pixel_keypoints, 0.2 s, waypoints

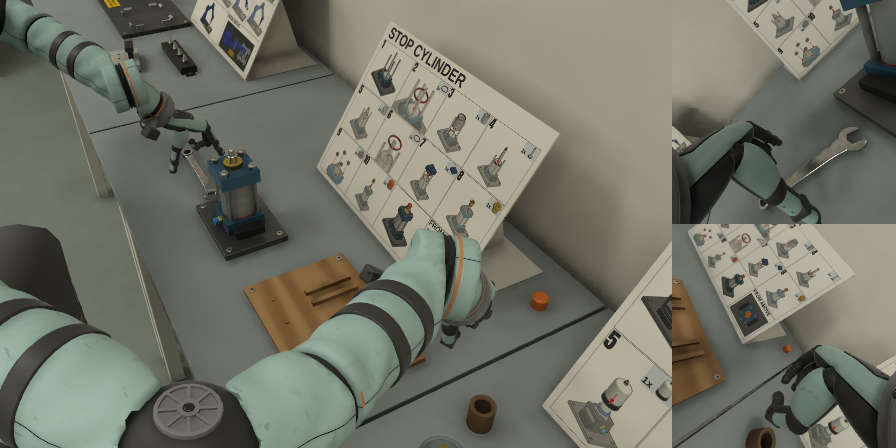R 151 130 749, 1 77 64, 67 -47 57, 6, tips 15 26 91, 15 53 92, 6 36 62. L -259 -120 1177, 0 77 64, -81 38 -45, 60, tips 12 10 103, 13 -88 104, 5 -37 63. Camera 687, 0 -77 -64

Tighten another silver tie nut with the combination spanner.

R638551500619669502629654498t500499500m500500500 L352319499344413502379396497t501491499i500507501m500500500
